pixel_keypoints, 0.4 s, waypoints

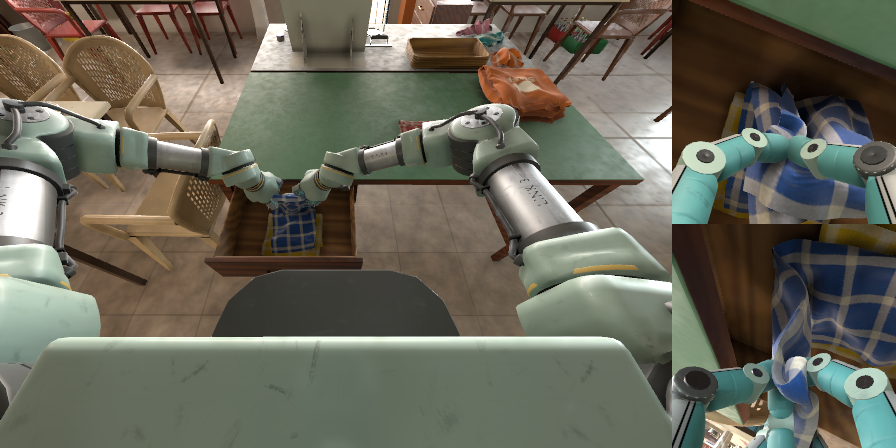R -104 -95 730, -47 14 87, -38 85 -35, 1, tips 0 -9 143, 8 4 143, -8 2 143. L -203 -88 726, 5 15 99, 64 -77 8, 0, tips 0 10 143, 7 0 142, -7 -3 142. Base. Head 0 58. Camera 1388, 0 -53 -85

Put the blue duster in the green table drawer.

R484485537473488537467506522t500521485i470483473m529486475 L425487535443493530435508525t500479486i473512477m527514478 B500500500 E499499
